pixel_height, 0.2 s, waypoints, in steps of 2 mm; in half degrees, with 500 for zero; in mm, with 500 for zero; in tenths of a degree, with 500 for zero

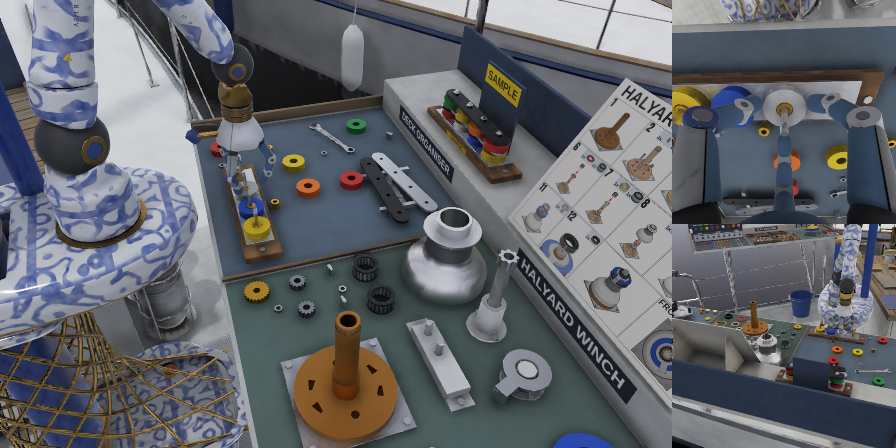R -186 653 884, -2 100 -2, 24 2 97, 53, tips 0 -34 147, 30 17 147, -30 18 146. Base. Camera 1577, 1 66 75, 100 -1 0

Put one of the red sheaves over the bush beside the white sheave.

R241161483500500500525t500485500i512507500m486508501 B501500500
